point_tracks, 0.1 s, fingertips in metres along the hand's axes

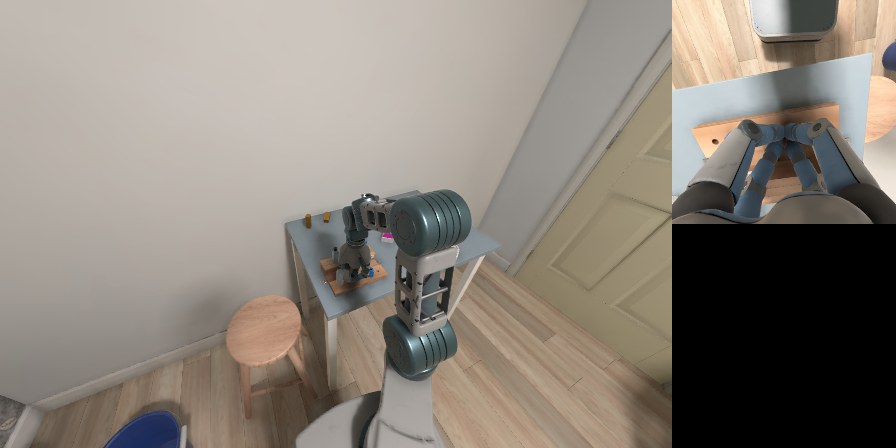R 61 186 797, 0 80 60, -86 -31 41, 3, tips 0 -10 158, 12 0 157, 0 12 158, -11 0 158. Base. Camera 671, 0 -80 -60
0: (353.7, 250.9, 0.725)
1: (354.9, 276.6, 0.793)
2: (349.2, 273.9, 0.802)
3 thumb: (0.000, -0.010, 0.158)
4 index: (0.012, 0.000, 0.157)
5 middle: (0.000, 0.012, 0.158)
6 ring: (-0.011, 0.000, 0.158)
base: (0.000, 0.000, 0.000)

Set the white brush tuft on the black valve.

0: (353.8, 250.0, 0.723)
1: (354.6, 275.7, 0.791)
2: (349.6, 273.4, 0.799)
3 thumb: (0.000, -0.005, 0.156)
4 index: (0.007, 0.000, 0.154)
5 middle: (0.000, 0.005, 0.155)
6 ring: (-0.005, 0.000, 0.155)
